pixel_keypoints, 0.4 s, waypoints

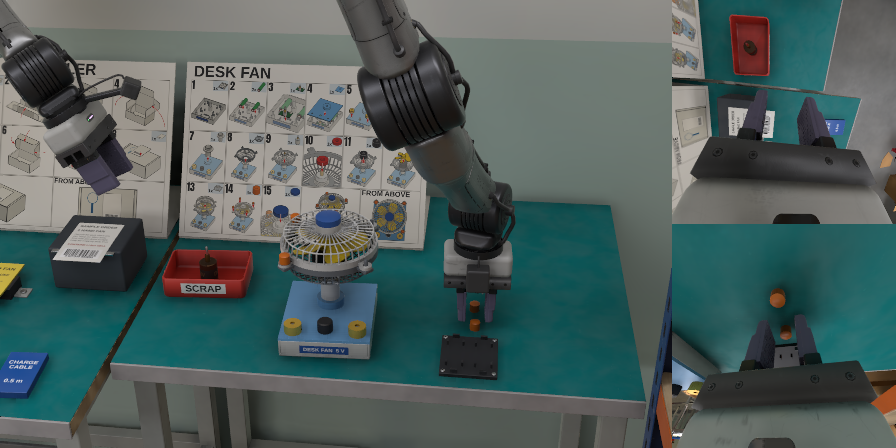R 205 124 1484, 3 87 49, 99 3 -11, 28. L -321 -70 1441, 49 79 37, -20 52 -83, 40. Base. Camera 873, -3 -87 -49

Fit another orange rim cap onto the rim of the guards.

R641531505630635504644636506 L227322500 B500500500
